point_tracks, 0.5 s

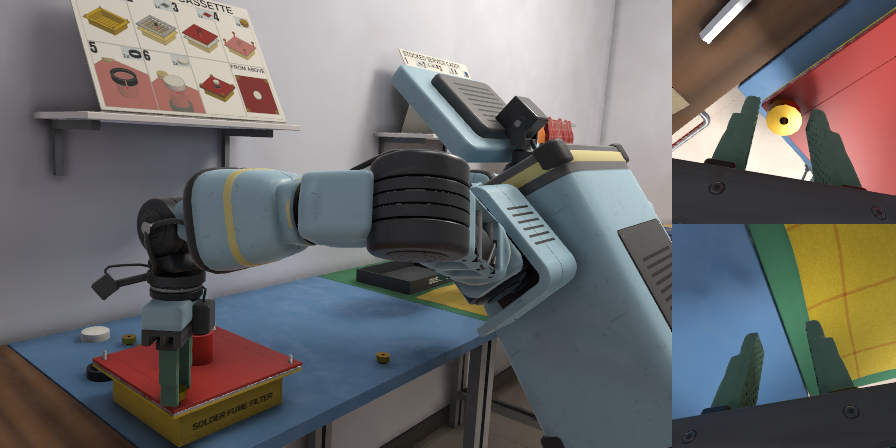R 281 126 1384, -3 99 15, 73 -8 68, 35. L -202 207 701, -4 99 14, 3 -14 99, 39. Base. Camera 410, 4 -99 -15
0: (450.3, 225.8, 1.366)
1: (440.5, 274.8, 1.365)
2: (453.8, 271.6, 1.403)
10: (175.7, 294.2, 0.684)
11: (182.4, 376.6, 0.730)
12: (167.6, 396.5, 0.672)
base: (0.000, 0.000, 0.000)

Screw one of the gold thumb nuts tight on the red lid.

0: (450.2, 225.9, 1.366)
1: (440.5, 274.8, 1.366)
2: (453.7, 271.7, 1.403)
10: (176.0, 294.2, 0.685)
11: (181.9, 377.8, 0.727)
12: (168.9, 395.1, 0.676)
